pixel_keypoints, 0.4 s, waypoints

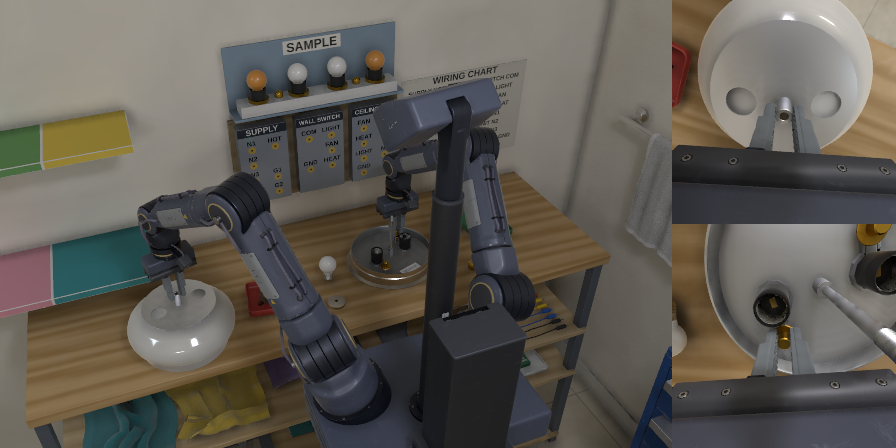R 173 21 1889, 2 81 58, -90 27 -34, 13. L -376 161 1553, 3 81 58, -81 36 -46, 17. Base. Camera 2042, -3 -81 -58

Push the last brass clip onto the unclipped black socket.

R560462504562513502556516505 L332541500334604501347597499 B501500500
